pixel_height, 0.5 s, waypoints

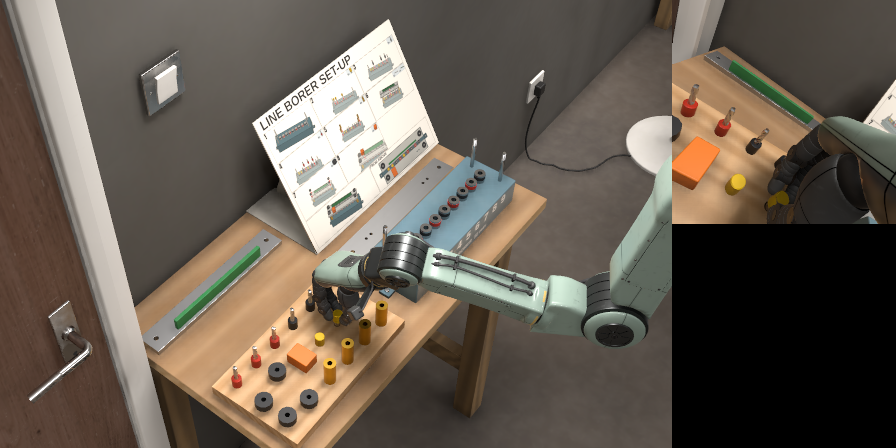R -2 1370 1052, 0 100 0, -72 0 69, 8, tips 19 41 148, 31 68 150, 8 68 149, -13 49 70. Base. Camera 1426, 0 73 68, 100 0 0

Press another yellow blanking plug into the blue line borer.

R350272139500500500492t502514496i498491497m500495498r499503497
